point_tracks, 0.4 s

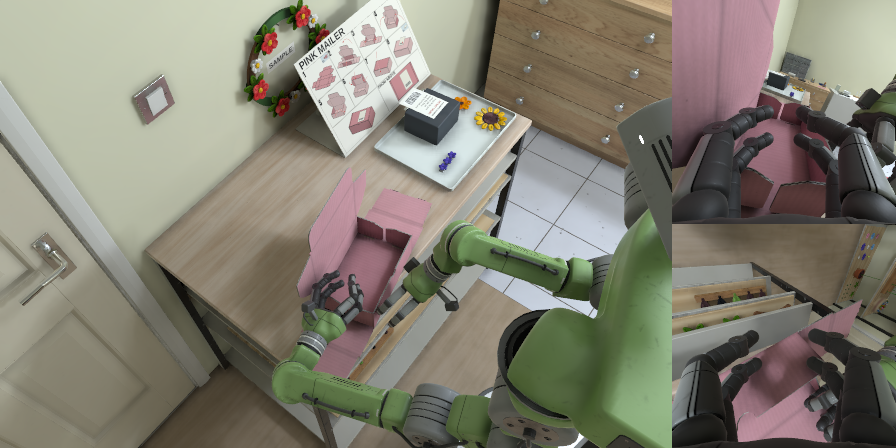R 134 193 1341, -49 62 61, -54 34 -77, 55, tips 18 -35 146, 18 35 147, -18 35 146, -18 -36 147. L 21 131 1321, 44 -73 52, 85 15 -51, 24, tips 19 20 147, 18 -20 146, -18 -20 147, -18 20 146. Base. Camera 1265, -8 -57 -82
0: (424.9, 278.5, 1.267)
1: (401.4, 300.9, 1.369)
2: (386.1, 315.5, 1.312)
3: (0.018, -0.035, 0.146)
4: (0.018, 0.035, 0.147)
5: (-0.018, 0.035, 0.146)
6: (-0.018, -0.036, 0.147)
10: (320.2, 325.9, 1.258)
11: (352.9, 283.6, 1.310)
12: (336.0, 279.7, 1.332)
13: (0.019, 0.020, 0.147)
14: (0.018, -0.020, 0.146)
15: (-0.018, -0.020, 0.147)
16: (-0.018, 0.020, 0.146)
base: (0.000, 0.000, 0.000)

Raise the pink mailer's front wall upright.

0: (424.2, 278.5, 1.267)
1: (400.8, 300.7, 1.370)
2: (385.2, 315.3, 1.312)
4: (0.018, 0.036, 0.147)
5: (-0.018, 0.039, 0.147)
10: (324.0, 330.2, 1.268)
11: (356.8, 289.0, 1.322)
12: (339.3, 282.9, 1.338)
14: (0.018, -0.020, 0.147)
15: (-0.018, -0.025, 0.147)
